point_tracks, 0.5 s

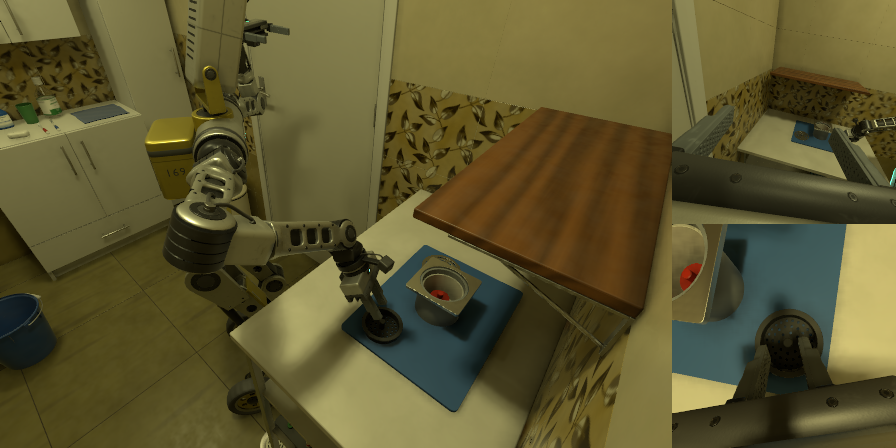R 98 190 763, 45 80 39, -36 56 -74, 34. L -196 -603 1065, 87 36 -35, -50 58 -64, 110. Base. Camera 1510, 1 -80 -60
0: (355.5, 266.6, 0.716)
1: (380.9, 297.4, 0.783)
2: (374.7, 315.1, 0.743)
10: (244.9, 28.4, 1.107)
11: (260.7, 38.8, 1.023)
12: (285.9, 30.1, 1.107)
base: (0.000, 0.000, 0.000)

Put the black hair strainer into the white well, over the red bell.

0: (354.9, 270.3, 0.720)
1: (380.1, 300.7, 0.787)
2: (373.8, 318.4, 0.747)
10: (244.8, 28.4, 1.107)
11: (260.7, 38.8, 1.023)
12: (285.9, 30.1, 1.107)
